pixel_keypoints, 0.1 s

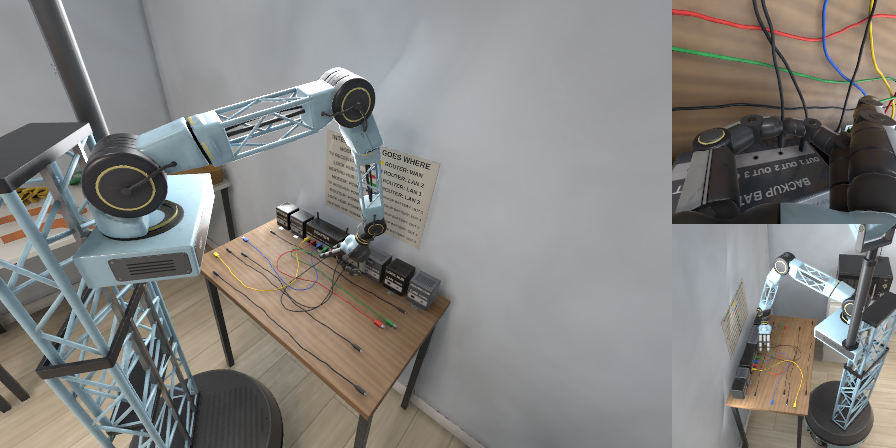R 37 182 1251, -35 69 63, -74 -62 27, 0, tips 0 -14 158, 30 104 173, 0 8 160, -30 95 176. Base. Camera 881, 5 -83 -55

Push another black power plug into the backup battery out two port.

R520536509511566509507561509t500504498i500505497m500492496r500501499 B500500500
